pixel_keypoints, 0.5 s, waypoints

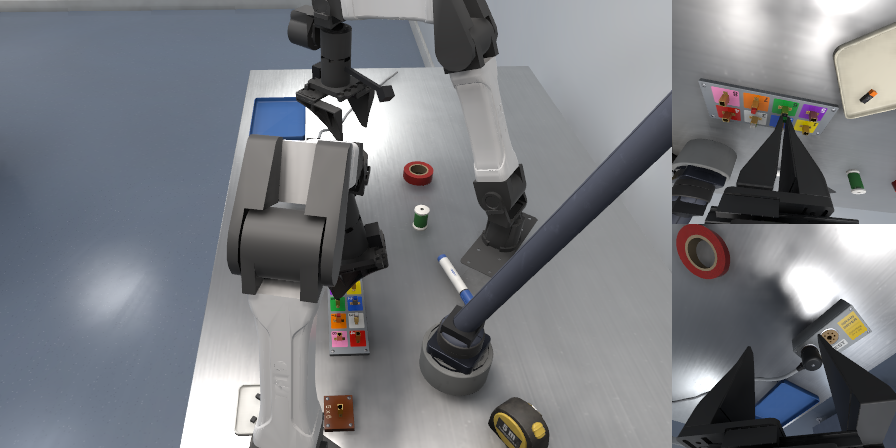R 33 -188 1090, -1 76 65, -64 50 -58, 75. L 1 107 870, 26 73 63, -3 -65 76, 5. Camera 687, 0 -76 -66

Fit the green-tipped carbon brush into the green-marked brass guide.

R517274500 L478523504499595502500609506
